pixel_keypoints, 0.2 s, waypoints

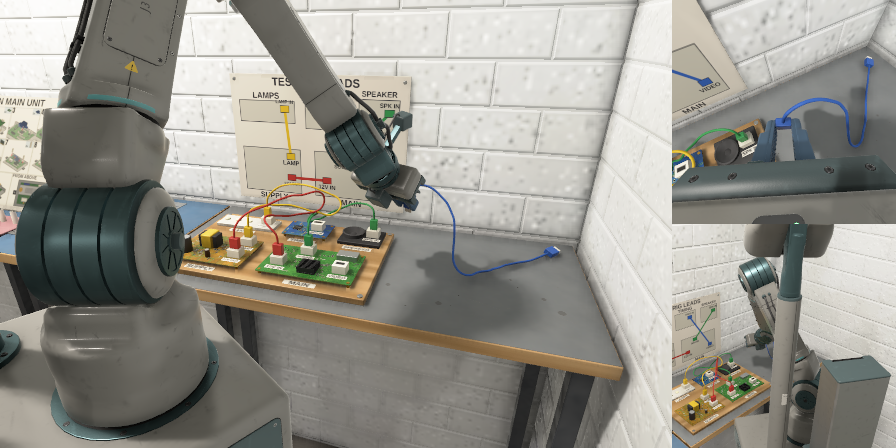R 130 -41 793, 46 35 82, 77 29 -56, 18. Base. Camera 1204, -1 -92 -40

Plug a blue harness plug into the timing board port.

R532423510540470508550473526 B500500500
